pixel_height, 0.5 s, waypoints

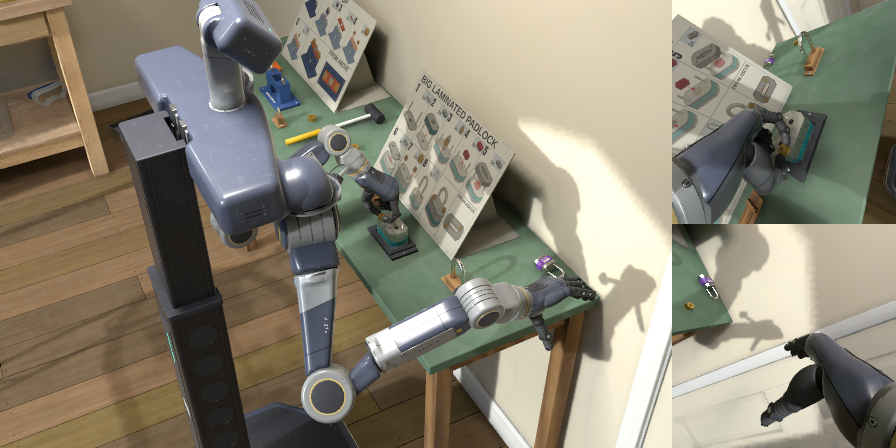R 372 1162 1080, 57 82 -5, 59 -37 71, 96, tips 15 -12 123, 21 106 124, 4 106 125, -13 107 122, -28 104 102. L 47 1291 1551, 0 100 1, -97 0 26, 0, tips 8 -36 107, 26 -57 109, 6 -44 69, -10 -42 62, -22 -40 56. Base. Camera 1346, -3 64 77, 100 5 0

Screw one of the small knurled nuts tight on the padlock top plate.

R563318183t500500500r500500500 L381218054501500499507t510505499i492493499m500500499r500500500l501500499 B500500500
